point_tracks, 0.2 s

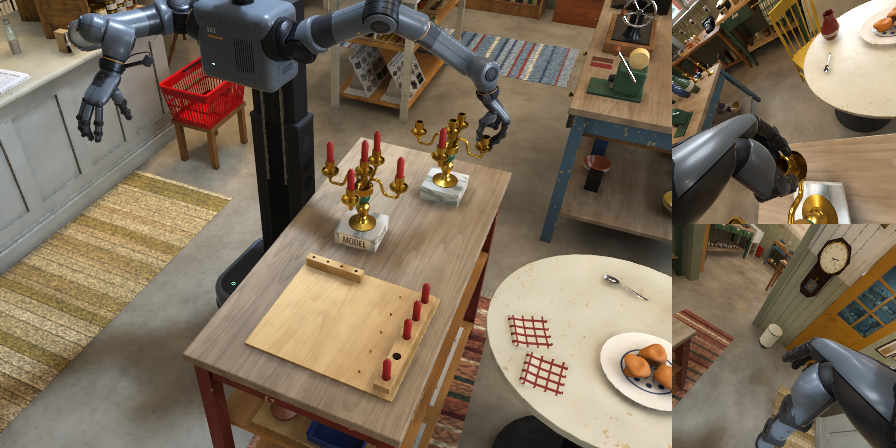R -575 -252 1546, 0 77 63, -49 55 -68, 96, tips 17 -13 122, 29 106 123, 6 107 125, -18 107 121. L 460 -261 1847, -31 74 59, -94 -19 -27, 27, tips 17 -26 124, 25 -69 125, 6 -69 124, -13 -40 66. Base. Camera 1205, 0 -78 -63
0: (98.9, 81.5, 1.470)
1: (126.8, 115.0, 1.585)
2: (93.3, 134.9, 1.507)
3: (0.017, -0.013, 0.122)
4: (0.029, 0.106, 0.123)
5: (0.006, 0.107, 0.125)
6: (-0.018, 0.107, 0.121)
10: (504.1, 103.8, 1.776)
11: (478.5, 135.8, 1.840)
12: (492.0, 139.3, 1.853)
13: (0.017, -0.026, 0.124)
14: (0.025, -0.069, 0.125)
15: (0.006, -0.069, 0.124)
16: (-0.013, -0.040, 0.066)
base: (0.000, 0.000, 0.000)

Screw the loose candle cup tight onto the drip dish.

0: (99.0, 81.4, 1.470)
1: (126.9, 114.9, 1.585)
2: (93.3, 134.8, 1.507)
10: (504.4, 104.7, 1.772)
11: (479.5, 135.9, 1.843)
12: (491.2, 139.5, 1.850)
13: (0.017, -0.029, 0.124)
14: (0.025, -0.065, 0.125)
15: (0.006, -0.065, 0.124)
